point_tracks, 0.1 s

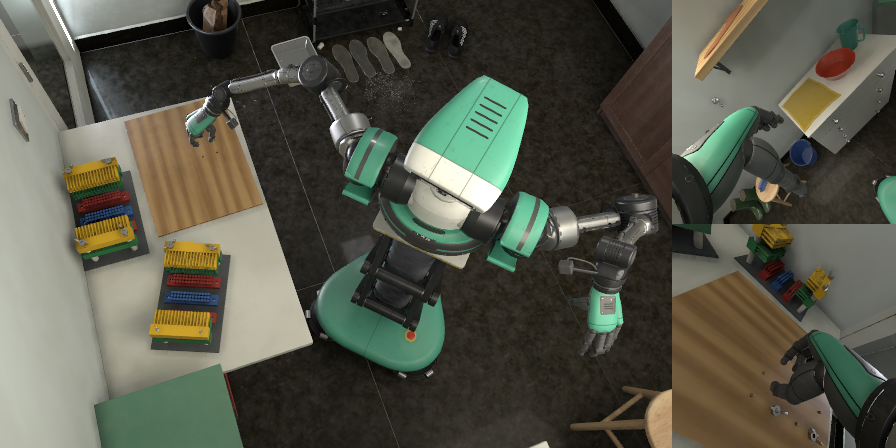R -434 -269 1928, -6 41 91, -89 39 -23, 18, tips 16 24 125, 15 70 126, 7 43 74, -10 41 66, -21 39 60. L 555 234 1349, -8 42 91, -7 -91 41, 96, tips 15 12 123, 21 -106 124, 4 -106 125, -13 -107 122, -28 -104 102. Base. Camera 1766, 7 -41 -91
0: (196.8, 119.9, 1.818)
1: (207.8, 138.6, 1.932)
2: (196.9, 142.7, 1.923)
3: (0.016, 0.024, 0.125)
4: (0.015, 0.070, 0.126)
5: (0.007, 0.043, 0.074)
6: (-0.010, 0.041, 0.066)
7: (-0.021, 0.039, 0.060)
10: (603.2, 310.6, 1.240)
11: (571.6, 300.9, 1.372)
12: (583.8, 350.6, 1.325)
13: (0.015, 0.012, 0.123)
14: (0.021, -0.106, 0.124)
15: (0.004, -0.106, 0.125)
16: (-0.013, -0.107, 0.122)
17: (-0.028, -0.104, 0.102)
base: (0.000, 0.000, 0.000)

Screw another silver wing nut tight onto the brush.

0: (200.9, 109.7, 1.850)
1: (211.7, 129.2, 1.963)
2: (200.4, 132.3, 1.955)
3: (0.015, 0.024, 0.125)
5: (0.006, 0.043, 0.074)
6: (-0.010, 0.041, 0.065)
10: (603.1, 310.7, 1.240)
11: (571.5, 301.0, 1.372)
12: (583.7, 350.7, 1.325)
base: (0.000, 0.000, -0.001)
